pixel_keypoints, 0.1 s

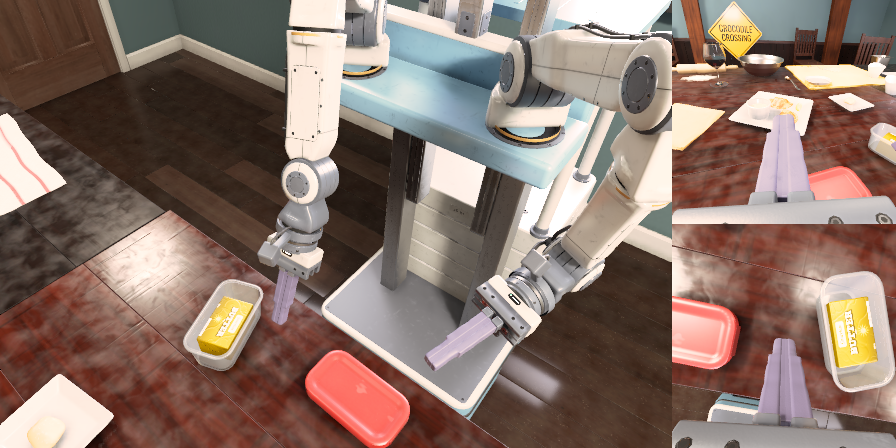R -92 149 801, -23 87 43, -84 -40 38, 0. L 128 170 621, -83 48 -27, -55 -67 50, 0. Camera 766, -1 -72 -69

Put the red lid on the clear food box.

R477555494464652491455643492 L644652560583736566594752569
